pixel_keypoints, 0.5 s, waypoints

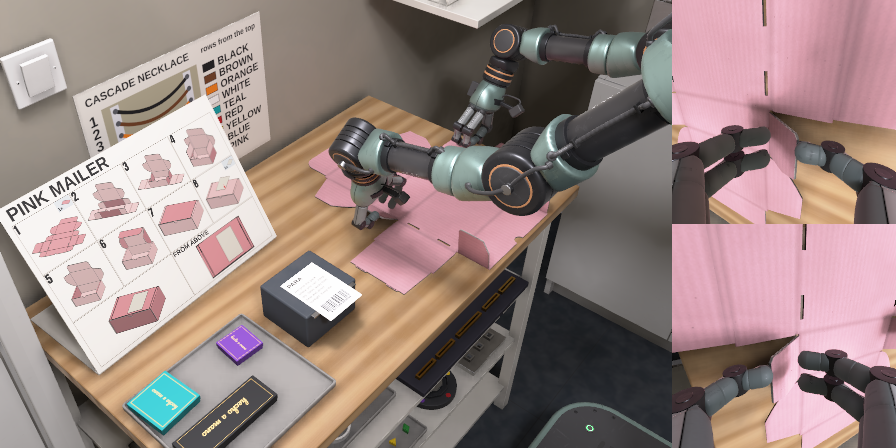R 282 -167 1543, -32 86 40, -59 14 -79, 21, tips 0 -18 127, 12 20 130, -12 20 131. L 88 -24 1381, 24 45 86, -62 75 -22, 21, tips 0 18 127, 12 -20 131, -12 -20 131. Base. Camera 927, -1 -76 -65

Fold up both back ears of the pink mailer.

R650308497632384498623385495t500500502i500499500m500500500 L535431502540490501555463502t500501503i500500500m500500500 B500500500
